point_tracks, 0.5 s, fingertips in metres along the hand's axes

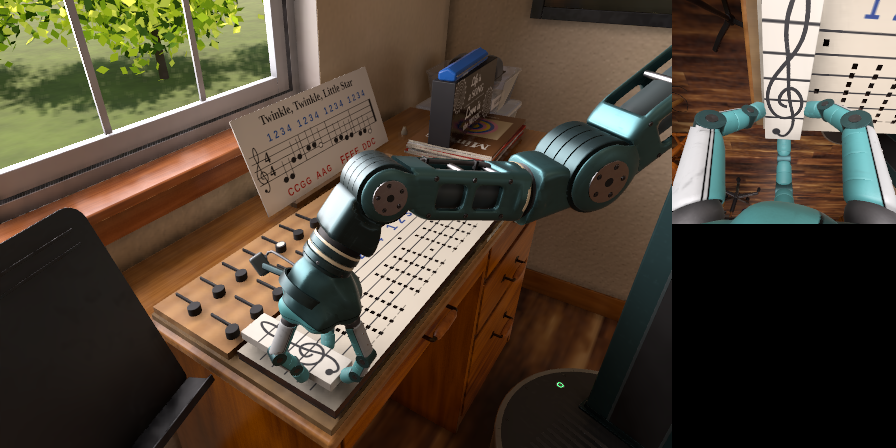R -13 174 597, 3 84 54, 89 -26 36, 47, tips 0 -32 152, 29 17 152, -27 15 151. Base. Camera 528, -3 -85 -53
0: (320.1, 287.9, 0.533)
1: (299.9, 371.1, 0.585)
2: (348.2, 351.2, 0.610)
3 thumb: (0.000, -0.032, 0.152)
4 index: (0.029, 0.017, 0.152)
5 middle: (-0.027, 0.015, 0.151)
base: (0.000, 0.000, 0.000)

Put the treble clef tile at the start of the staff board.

0: (320.4, 289.8, 0.535)
1: (305.4, 370.4, 0.590)
2: (342.9, 354.8, 0.609)
3 thumb: (0.000, -0.008, 0.141)
4 index: (0.002, -0.004, 0.136)
5 middle: (-0.002, 0.000, 0.138)
